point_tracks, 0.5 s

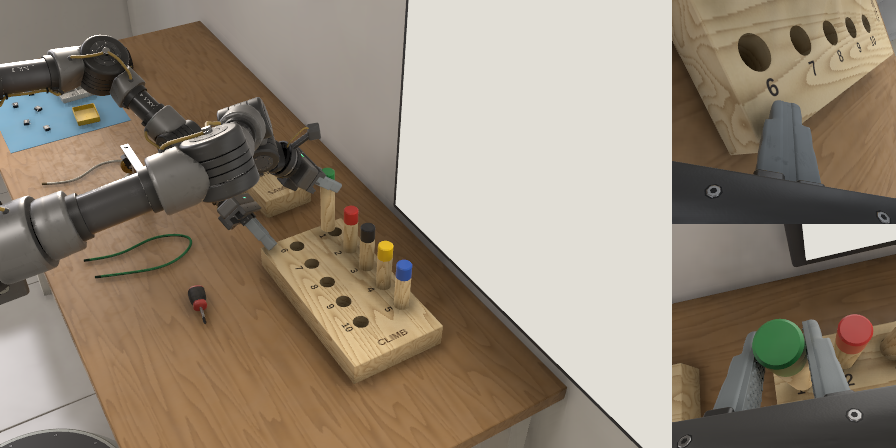R -12 -87 1654, 65 26 72, 51 55 -66, 29. L -140 40 1699, 67 74 -6, -20 10 -97, 0. Base. Camera 1182, 0 -77 -64
0: (288.9, 161.9, 1.568)
1: (323.0, 174.3, 1.670)
2: (335.2, 186.6, 1.637)
10: (231.0, 200.0, 1.706)
11: (267.2, 242.7, 1.689)
12: (269.9, 241.5, 1.709)
base: (0.000, 0.000, 0.000)

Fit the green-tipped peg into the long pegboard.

0: (283.2, 195.1, 1.495)
1: (322.9, 210.0, 1.588)
2: (328.0, 215.6, 1.574)
10: (231.9, 202.8, 1.710)
11: (267.6, 246.0, 1.695)
12: (270.2, 244.7, 1.714)
